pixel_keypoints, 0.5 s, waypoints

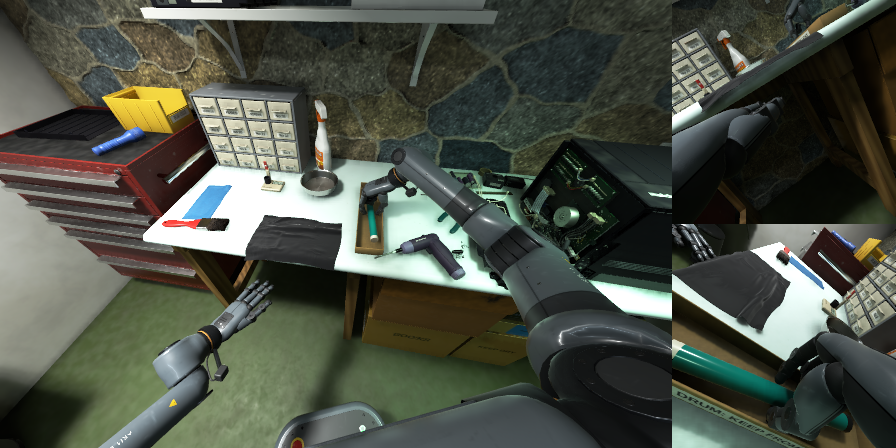R 124 -47 786, -1 70 72, -97 -18 16, 16, tips 17 24 124, 26 69 125, 6 44 75, -13 40 67. L -236 286 678, 29 42 86, -32 89 -32, 27, tips 58 -103 74, 33 -143 97, 6 -149 106, -22 -144 97. Base. Head -11 46. Camera 1355, 0 -70 -72

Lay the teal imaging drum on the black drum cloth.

R539435498538479500531477497t500505500i499493500m500500500r500500499 L394635500419649502424629498t500500500i500500500m500497496r500501501
